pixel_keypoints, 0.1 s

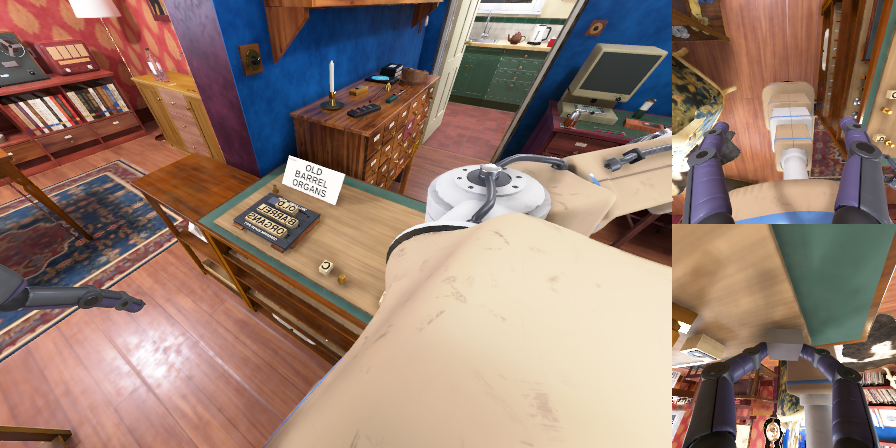R 217 256 559, -46 81 37, 57 59 -57, 31, tips 0 -24 146, 0 24 146. L -297 146 239, 0 71 71, 53 -60 60, 126, tips 0 75 146, 0 -74 147. Base. Head -58 45. Camera 611, 0 -70 -71

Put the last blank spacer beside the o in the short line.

R619593471580635467592653481t500514496i500481493 L105631499
